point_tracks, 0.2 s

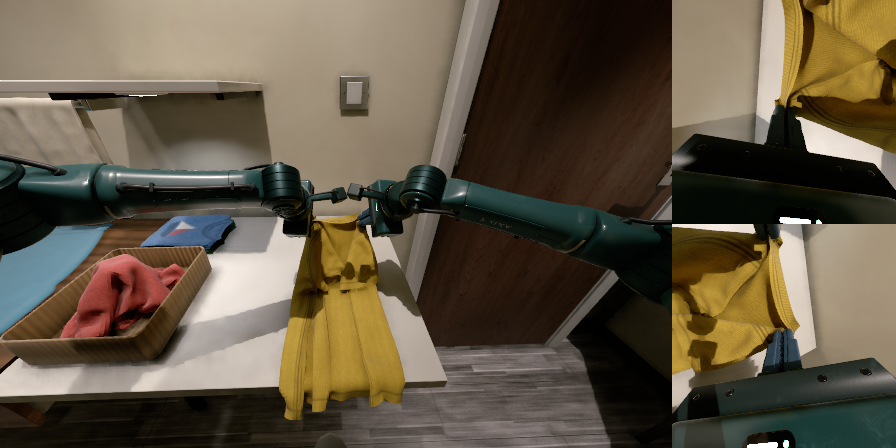R 67 -9 549, -35 22 91, -7 -98 21, 3. L -66 -9 548, 9 22 97, -5 98 -21, 3. Base. Head -1 31. Camera 428, 0 -85 -52
0: (390.1, 204.7, 0.440)
1: (362.6, 223.8, 0.547)
2: (361.7, 214.7, 0.552)
10: (295.4, 204.9, 0.432)
11: (307.7, 223.8, 0.546)
12: (308.4, 214.8, 0.551)
base: (0.000, 0.000, 0.000)
head: (-0.020, 0.548)

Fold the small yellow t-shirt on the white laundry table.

0: (390.1, 204.7, 0.440)
1: (362.6, 223.3, 0.547)
2: (361.8, 215.1, 0.551)
10: (295.3, 204.9, 0.431)
11: (307.7, 223.3, 0.546)
12: (308.3, 215.2, 0.550)
